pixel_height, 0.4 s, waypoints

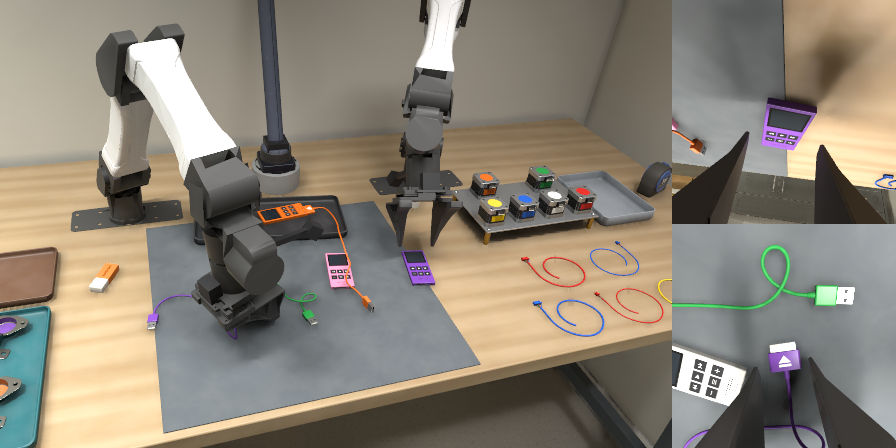R -68 619 657, 9 99 10, 68 1 -73, 40. L 179 604 826, 5 82 -56, 99 1 11, 56. Camera 642, 4 57 82, 100 -6 0

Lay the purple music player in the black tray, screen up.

R265303033532500462499 L415239039500500500499
